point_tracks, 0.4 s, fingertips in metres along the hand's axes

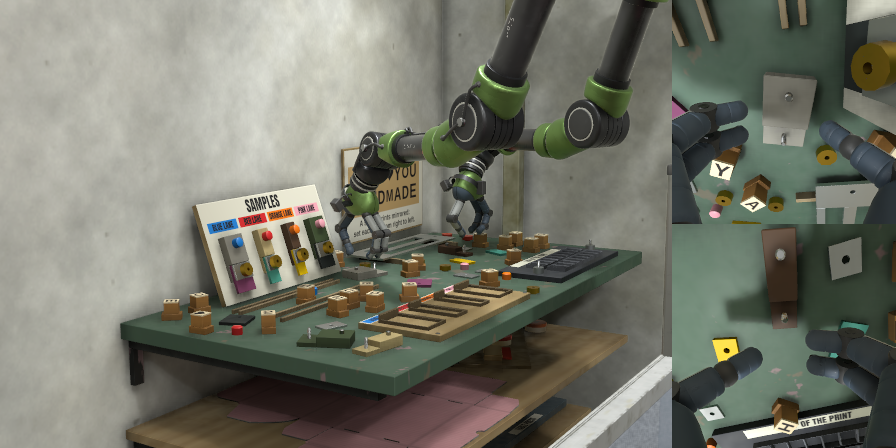R 314 27 2266, 3 98 18, 70 -15 69, 33, tips 0 -26 129, 12 25 130, -12 25 130. L 55 65 2055, 3 99 13, -66 -8 75, 58, tips 0 38 136, 12 -37 137, -12 -37 137. Base. Camera 435, -1 -99 -16
0: (467.4, 184.2, 2.244)
1: (461.0, 236.3, 2.247)
2: (474.7, 232.8, 2.284)
3 thumb: (0.000, -0.026, 0.129)
4 index: (0.012, 0.025, 0.130)
5 middle: (-0.012, 0.025, 0.130)
10: (359.3, 197.5, 2.039)
11: (348.7, 251.4, 2.084)
12: (373.2, 255.1, 2.026)
13 thumb: (0.000, 0.038, 0.136)
14 index: (0.012, -0.037, 0.137)
15 middle: (-0.012, -0.037, 0.137)
base: (0.000, 0.000, 0.000)

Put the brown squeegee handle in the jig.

0: (459.3, 181.7, 2.262)
1: (452.9, 233.4, 2.265)
2: (466.8, 230.0, 2.302)
4 index: (0.012, 0.024, 0.130)
5 middle: (-0.012, 0.024, 0.130)
10: (360.0, 207.1, 2.045)
11: (349.4, 260.5, 2.090)
12: (373.9, 264.5, 2.032)
14 index: (0.012, -0.037, 0.136)
15 middle: (-0.012, -0.037, 0.136)
